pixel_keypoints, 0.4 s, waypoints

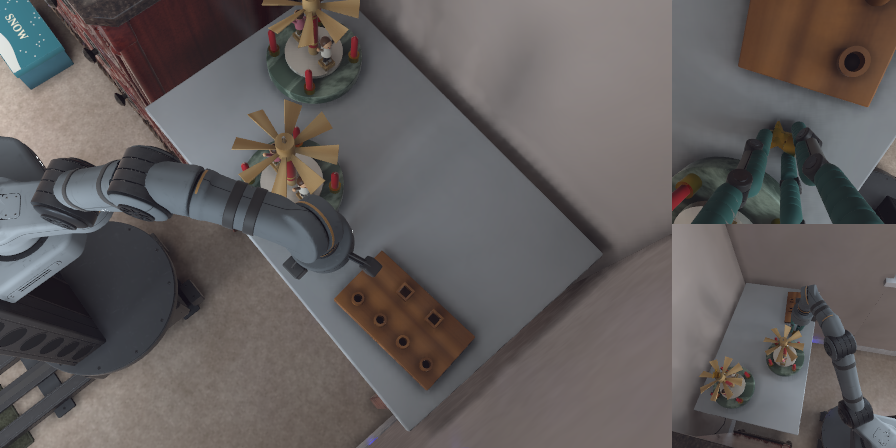R -5 52 1064, 11 15 98, 25 95 -18, 26. Camera 1051, 0 -31 -95

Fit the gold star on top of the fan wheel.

R489529496493524496500556497
